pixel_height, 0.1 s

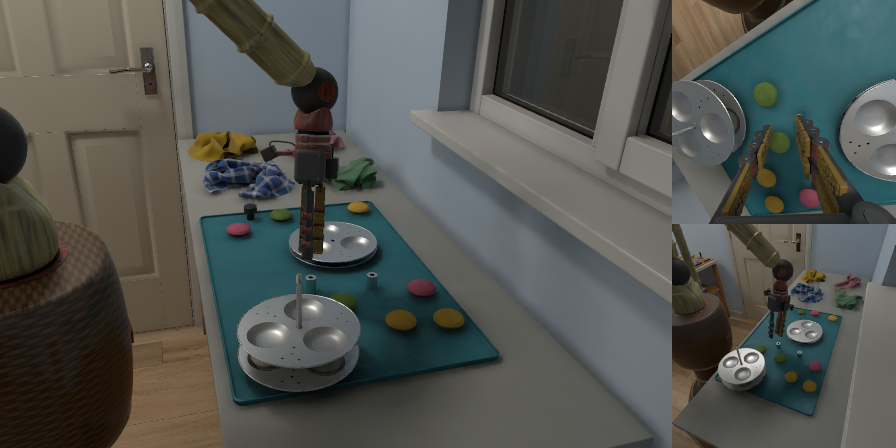R -36 505 962, -2 97 -24, 10 24 97, 36. Base. Camera 617, 1 43 90, 100 -3 0

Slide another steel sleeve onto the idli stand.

R309244108519502499500 B500500500
